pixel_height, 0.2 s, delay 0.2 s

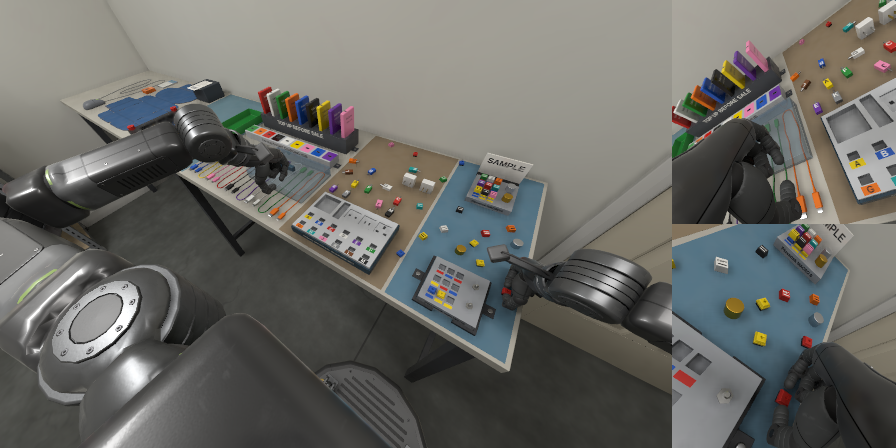R 337 501 189, -9 99 -13, 54 16 83, 10, tips 17 29 106, 18 65 108, 7 43 74, -10 40 66, -21 39 60. L -177 378 443, 0 100 0, -43 0 -90, 10, tips 18 -29 106, 18 -65 108, 6 -43 74, -10 -40 66, -21 -39 59. Base. Head 37 46. Camera 500, -5 78 63, 100 7 0

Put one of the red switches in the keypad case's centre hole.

R505293001500500500496t500505500i500495500m500500500r500501501l500500500 L277185122500500500501t500500500i500500500m500500500r500500500l500500500 B500500500
